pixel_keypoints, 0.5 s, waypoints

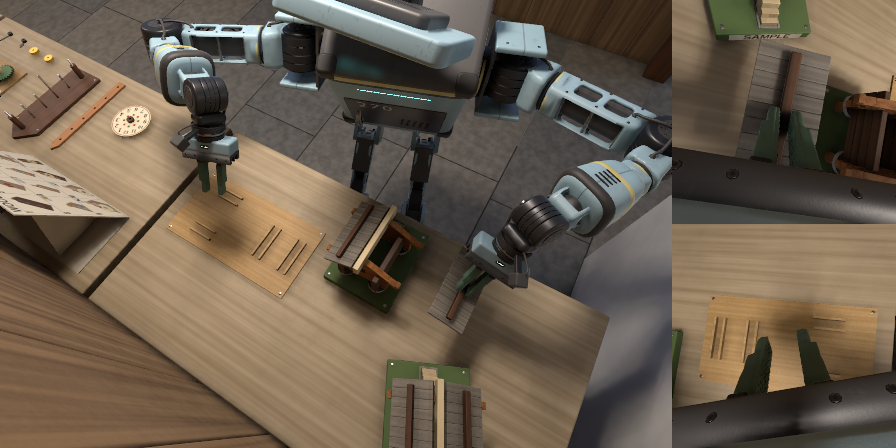R -279 -83 920, -8 85 52, -97 -19 15, 28. L 270 132 838, -42 66 62, -84 -55 1, 11. Base. Camera 969, -5 -45 -89

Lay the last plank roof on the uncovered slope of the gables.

R374369500 L620498502575543499582551503 B500500500
